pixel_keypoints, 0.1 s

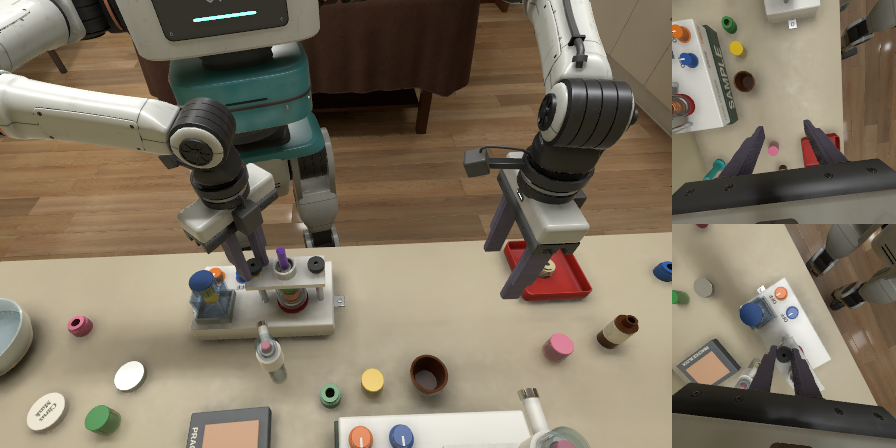R -137 67 610, 4 65 76, 63 -61 49, 27. L 246 64 548, 4 65 76, -2 -76 65, 72. Base. Camera 663, -4 -65 -76

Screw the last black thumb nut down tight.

R398488499406567510427554488 L693481500 B500500500
